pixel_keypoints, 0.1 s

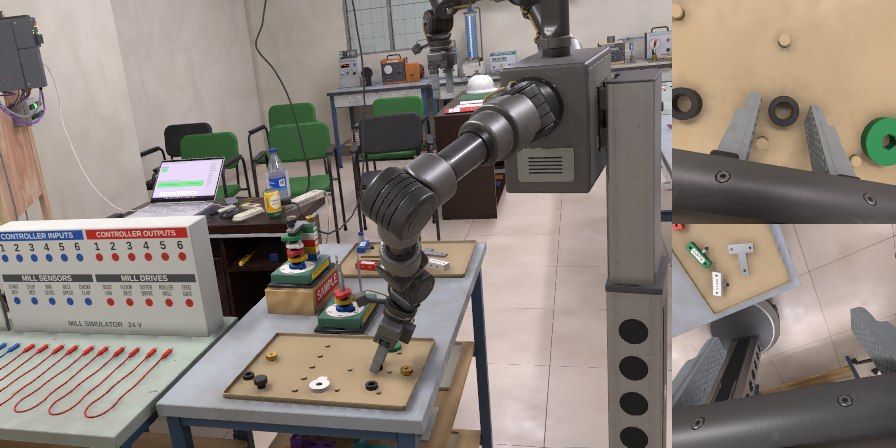R 326 -401 2201, 12 95 27, 45 -30 84, 110. L 91 298 1568, -31 87 39, 31 -29 90, 39. Base. Camera 746, -12 -95 -27

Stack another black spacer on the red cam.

R603242500 L559637500542699492538708509 B500500500
